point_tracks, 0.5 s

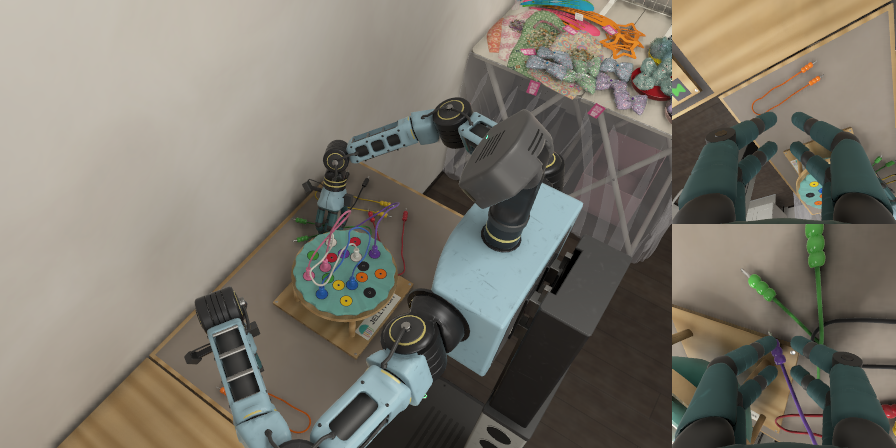R -15 19 1655, -8 86 50, 43 -42 80, 14, tips 19 -15 131, 19 15 131, -19 15 131, -19 -15 131. L -180 274 1213, 7 58 81, -45 -70 55, 14, tips 19 15 131, 19 -15 131, -19 -15 131, -19 15 131. Base. Camera 1360, 0 -61 -79
0: (333.2, 190.6, 1.595)
1: (326.8, 232.8, 1.642)
2: (332.3, 227.4, 1.669)
3: (0.019, -0.015, 0.131)
4: (0.019, 0.015, 0.131)
5: (-0.019, 0.015, 0.131)
6: (-0.019, -0.015, 0.131)
10: (231.0, 335.3, 1.116)
11: (240.7, 354.5, 1.223)
12: (247.1, 368.7, 1.204)
13: (0.019, 0.015, 0.131)
14: (0.019, -0.015, 0.131)
15: (-0.019, -0.015, 0.131)
16: (-0.019, 0.015, 0.131)
base: (0.000, 0.000, 0.000)

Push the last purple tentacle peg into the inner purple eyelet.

0: (333.1, 191.8, 1.598)
1: (327.6, 233.2, 1.648)
2: (331.5, 229.4, 1.667)
3: (0.019, -0.009, 0.131)
4: (0.019, 0.010, 0.131)
5: (-0.019, 0.010, 0.131)
6: (-0.019, -0.010, 0.131)
10: (231.0, 335.4, 1.116)
11: (240.7, 354.6, 1.223)
12: (247.1, 368.8, 1.204)
